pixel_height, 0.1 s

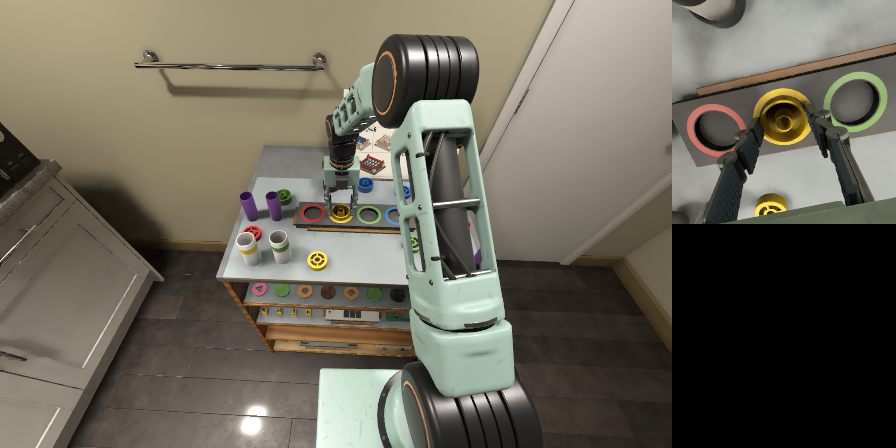R 15 629 580, 0 100 0, 100 0 0, 56. Base. Camera 686, 0 77 64, 100 0 0

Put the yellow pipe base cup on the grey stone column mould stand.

R340208056500500500512 B500500500
